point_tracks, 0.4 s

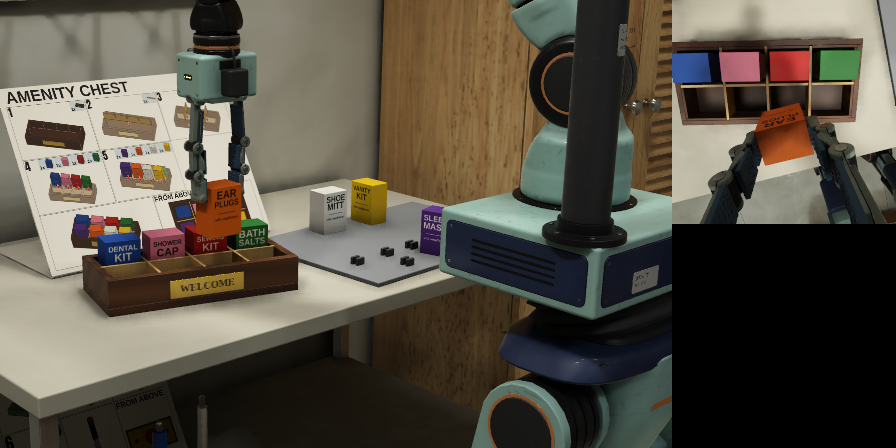R -165 -57 1564, -2 96 27, 74 -17 65, 50. Base. Camera 1389, 2 -96 -26
0: (216.1, 96.8, 1.532)
1: (196.1, 185.8, 1.541)
2: (236.8, 178.7, 1.587)
base: (0.000, 0.000, 0.000)

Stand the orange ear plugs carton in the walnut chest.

0: (176.1, 93.3, 1.517)
1: (154.0, 181.5, 1.534)
2: (198.7, 177.6, 1.565)
